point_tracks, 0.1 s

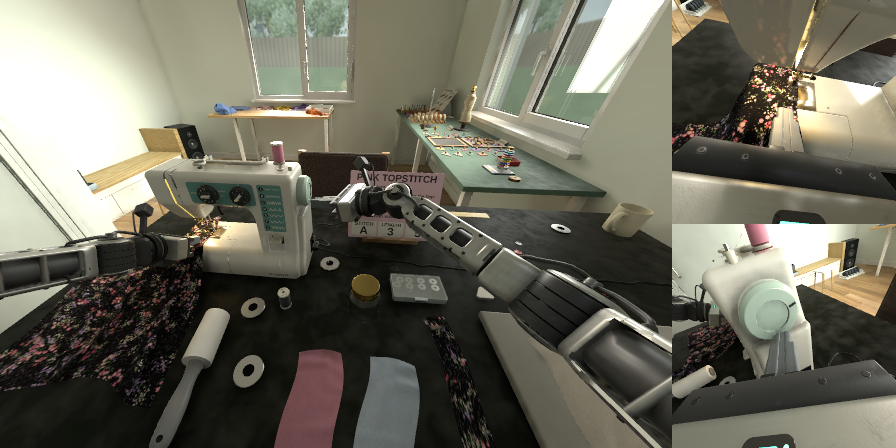R -50 -55 571, -87 -3 49, 43 -51 74, 0. L -391 44 617, 9 -8 99, 99 11 -8, 0. Base. Head 6 34. Camera 478, 0 -83 -56
0: (359.0, 200.6, 0.512)
1: (313.5, 203.3, 0.564)
2: (317.4, 199.9, 0.578)
10: (154.6, 246.7, 0.498)
11: (196.7, 239.3, 0.616)
12: (189.9, 238.4, 0.618)
base: (0.000, 0.000, 0.000)
head: (0.100, 0.601)

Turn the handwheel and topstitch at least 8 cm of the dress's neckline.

0: (357.5, 193.5, 0.528)
1: (313.5, 197.1, 0.580)
2: (317.4, 193.8, 0.595)
10: (153.5, 245.5, 0.493)
11: (196.1, 238.3, 0.612)
12: (189.1, 237.4, 0.613)
head: (0.100, 0.599)
